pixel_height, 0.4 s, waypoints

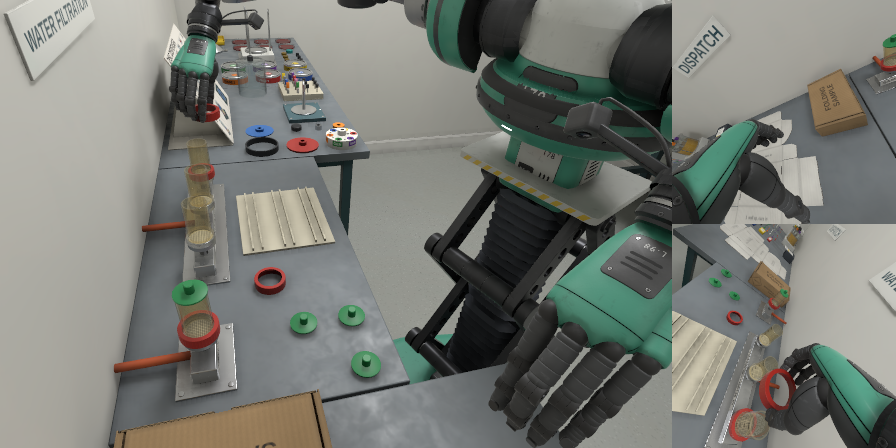R -264 337 839, -12 99 -2, -1 -2 -100, 54, tips 16 12 124, 21 82 125, 4 81 125, -12 76 122, -28 78 109. L 190 298 207, -1 100 -1, 82 1 57, 96, tips 15 12 123, 21 -106 124, 4 -106 125, -13 -107 122, -28 -104 102. Camera 585, 2 60 80, 100 -3 0

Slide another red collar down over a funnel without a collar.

R209114228500501500486t499509500i500495499m500497499r500500500l500500500 L550366287501500499500
